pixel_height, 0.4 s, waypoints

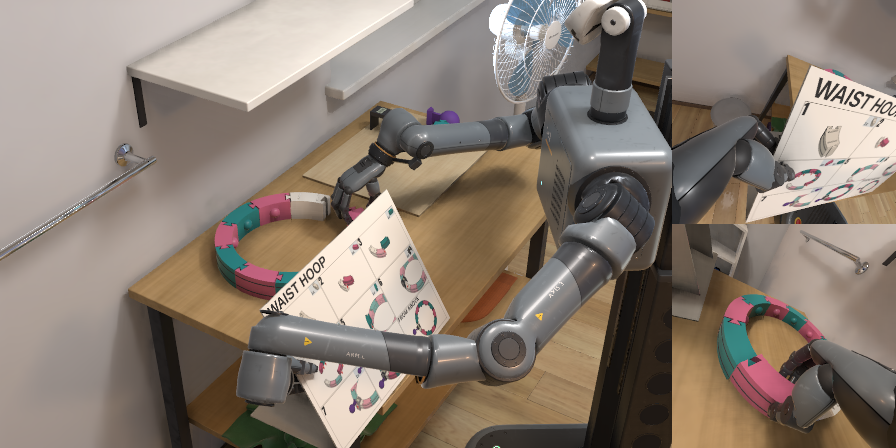R 27 1146 1700, -3 100 -3, -93 -4 -36, 33, tips 18 22 123, 26 71 125, 6 71 125, -14 66 120. L -71 1056 1108, 67 50 55, 74 -51 -44, 0, tips 17 -39 124, 24 -52 126, 6 -53 124, -13 -54 121. Camera 1205, -1 57 82, 100 2 0

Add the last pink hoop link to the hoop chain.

R357217049500500500486t503532489i498481495m500488496r500496499 L305368149500500500500t506468484i498520491m500508496r499503499
